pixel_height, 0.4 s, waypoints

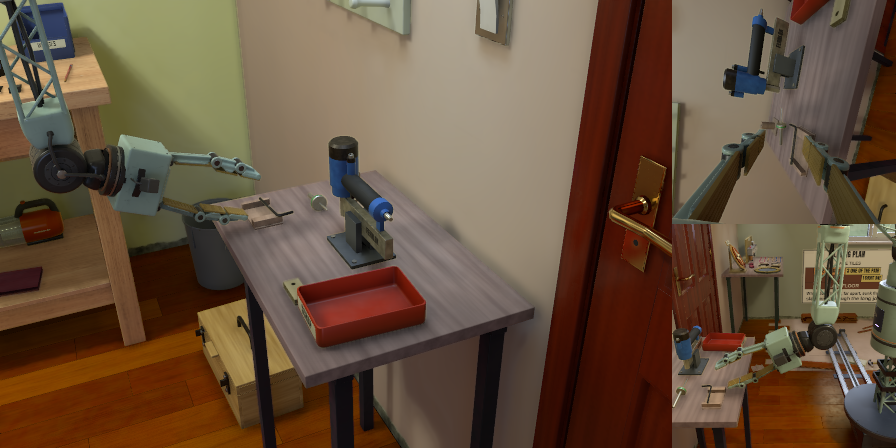R -205 592 1205, 82 40 41, -36 91 -19, 72. Base. Camera 672, -2 48 88, 100 3 0

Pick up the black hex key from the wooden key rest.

R248203042500496501439 B500500500
